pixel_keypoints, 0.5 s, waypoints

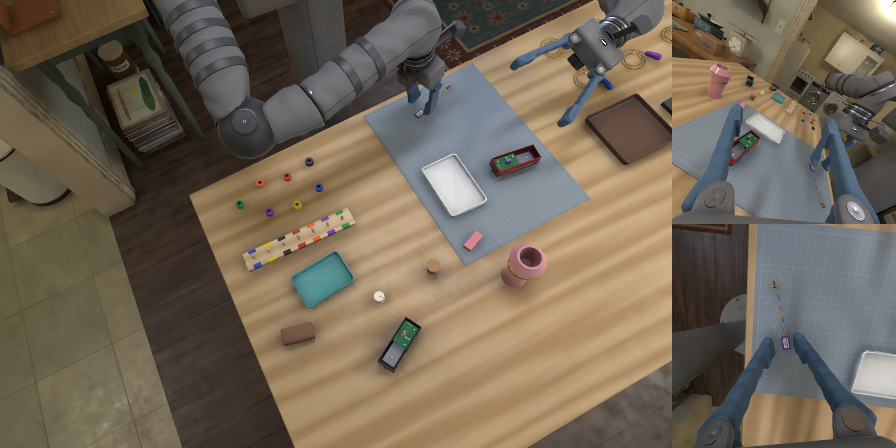R 192 -274 994, 23 26 94, 68 65 -35, 30. L 385 -247 832, -77 63 -12, -64 -77 1, 124. Camera 858, -9 -40 -91

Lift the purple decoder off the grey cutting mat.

R581279519577316516591332518 L748245500
